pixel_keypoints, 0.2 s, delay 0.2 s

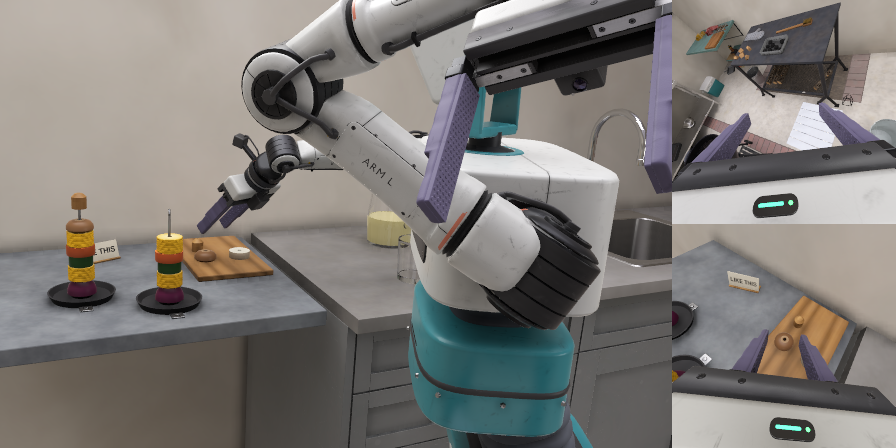R -267 0 1503, -62 54 57, 58 -17 80, 58. L 119 -25 407, -30 80 -53, -78 12 62, 128. Base. Camera 494, 6 -97 -25

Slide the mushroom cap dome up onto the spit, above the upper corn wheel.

R405464512364513512389504511 L722238500 B500500500
